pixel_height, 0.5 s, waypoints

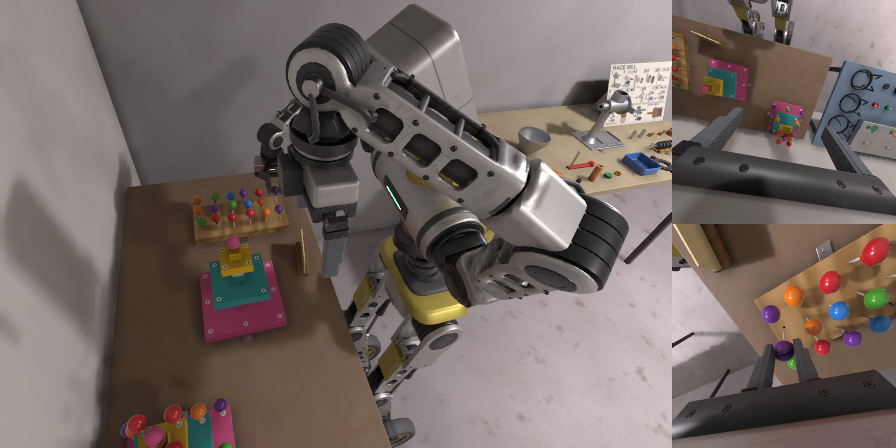R -125 833 962, 3 100 6, -100 3 -4, 26. L 7 356 337, 0 100 0, 30 0 -96, 110. Base. Camera 962, 6 71 70, 100 -9 0

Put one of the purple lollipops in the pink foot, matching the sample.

R252183192498494500497 L315230606 B500500500
